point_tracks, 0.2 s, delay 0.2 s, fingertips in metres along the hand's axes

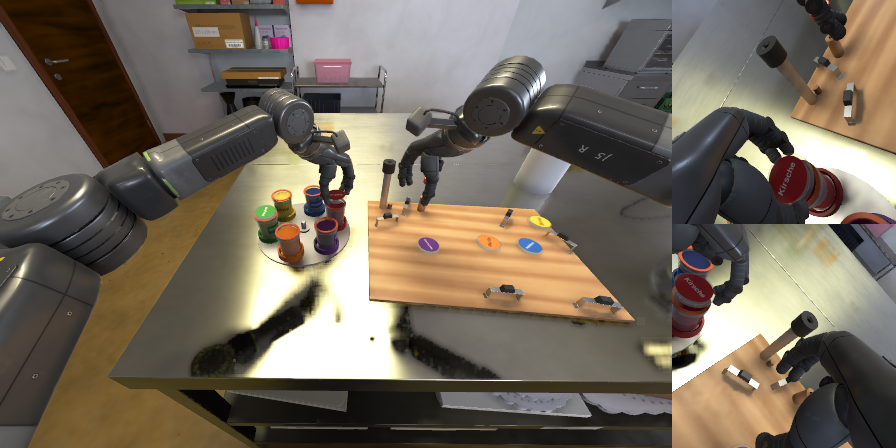R 167 -73 497, 0 76 65, -26 -63 73, 61, tips 15 9 124, 24 84 125, 6 85 125, -10 40 66, -21 39 59. L 1 -72 563, 2 77 63, -65 49 -58, 46, tips 15 -16 124, 24 -76 125, 6 -77 125, -11 -43 56, -22 -41 51. Base. Head 0 30. Camera 415, 0 -76 -65
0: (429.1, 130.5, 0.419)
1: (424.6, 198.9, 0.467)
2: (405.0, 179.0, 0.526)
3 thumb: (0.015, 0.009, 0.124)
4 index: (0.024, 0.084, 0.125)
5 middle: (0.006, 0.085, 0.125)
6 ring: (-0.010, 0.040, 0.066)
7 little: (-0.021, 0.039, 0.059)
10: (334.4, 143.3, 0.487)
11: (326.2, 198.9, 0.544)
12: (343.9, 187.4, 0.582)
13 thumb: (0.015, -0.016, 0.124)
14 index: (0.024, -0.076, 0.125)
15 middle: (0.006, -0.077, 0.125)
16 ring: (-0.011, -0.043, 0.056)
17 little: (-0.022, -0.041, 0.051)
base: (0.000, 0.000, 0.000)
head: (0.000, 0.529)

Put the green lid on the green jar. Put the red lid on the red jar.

0: (429.3, 130.5, 0.419)
1: (424.8, 199.0, 0.467)
2: (405.2, 179.0, 0.526)
7 little: (-0.021, 0.039, 0.060)
10: (335.0, 148.5, 0.494)
11: (328.1, 201.0, 0.557)
12: (341.5, 192.0, 0.586)
13 thumb: (0.016, -0.034, 0.121)
14 index: (0.023, -0.067, 0.124)
15 middle: (0.006, -0.068, 0.123)
17 little: (-0.021, -0.041, 0.052)
head: (0.001, 0.528)
